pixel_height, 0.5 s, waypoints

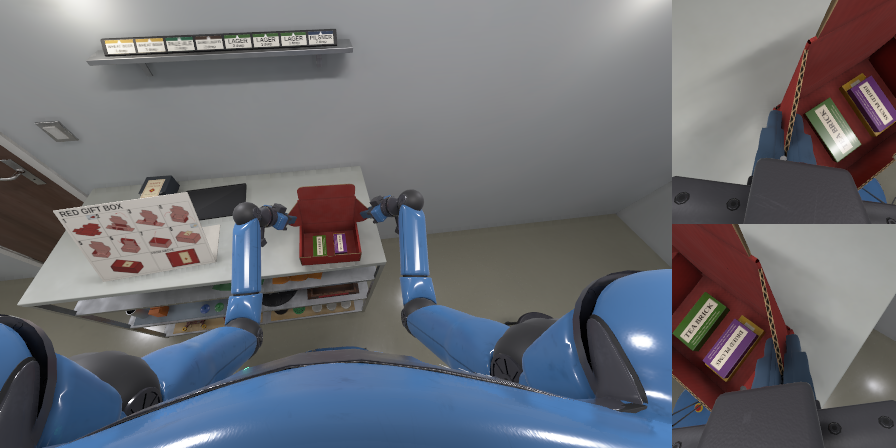R 112 688 517, -49 78 39, 64 1 77, 6. L -168 689 493, 38 78 50, 80 -2 -59, 6. Base. Head -4 56. Camera 851, 0 83 56, 100 0 0

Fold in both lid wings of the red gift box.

R359216163500562498494 L297220162500435501494 B500500500 E503499
